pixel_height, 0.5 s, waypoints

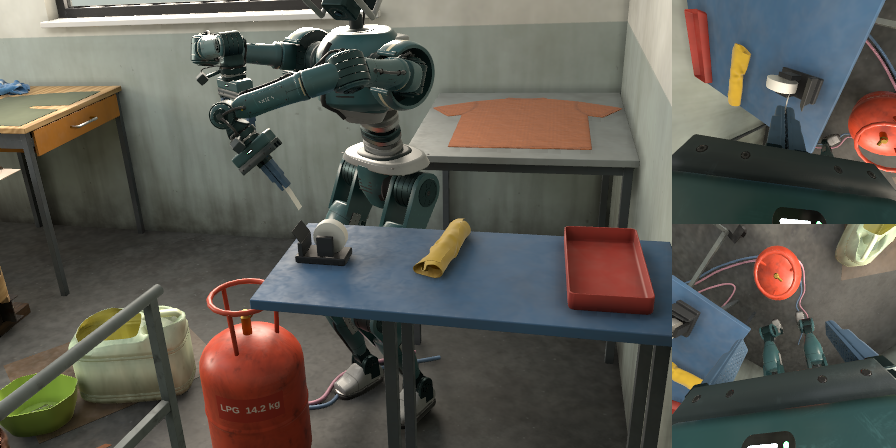R -291 502 1845, 0 100 0, -61 0 79, 110. L -164 578 1570, 59 79 -19, -76 61 23, 1. Base. Camera 769, -3 40 92, 100 7 0

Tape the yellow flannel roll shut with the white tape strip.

R239123267 L282183190500500500499 B501519566
